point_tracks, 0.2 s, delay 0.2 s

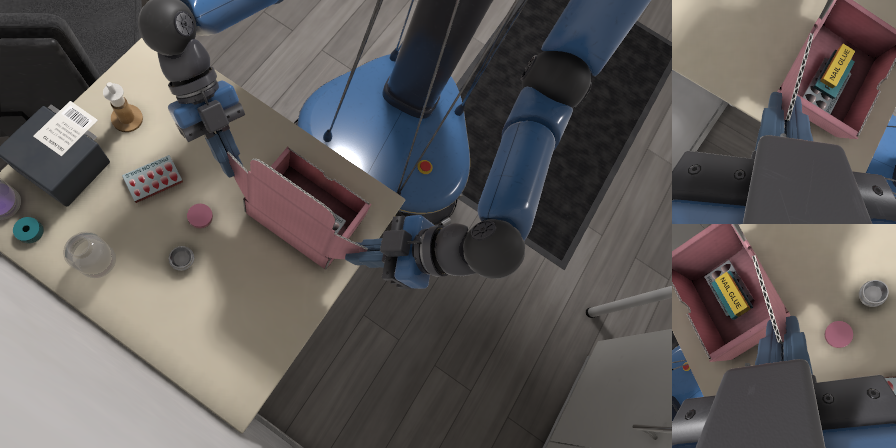R -166 -93 829, 28 79 55, -84 48 -26, 6. L 33 47 807, -75 7 66, 21 -92 33, 6. Base. Camera 898, 12 -31 -94
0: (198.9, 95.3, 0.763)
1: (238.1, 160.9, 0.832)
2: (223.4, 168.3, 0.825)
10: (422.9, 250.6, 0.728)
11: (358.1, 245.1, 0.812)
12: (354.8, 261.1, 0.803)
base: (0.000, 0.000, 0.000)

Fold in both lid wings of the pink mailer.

0: (225.8, 88.1, 0.772)
1: (247.8, 160.9, 0.835)
2: (232.8, 163.7, 0.830)
10: (421.8, 223.7, 0.742)
11: (355.0, 236.4, 0.816)
12: (356.4, 250.9, 0.809)
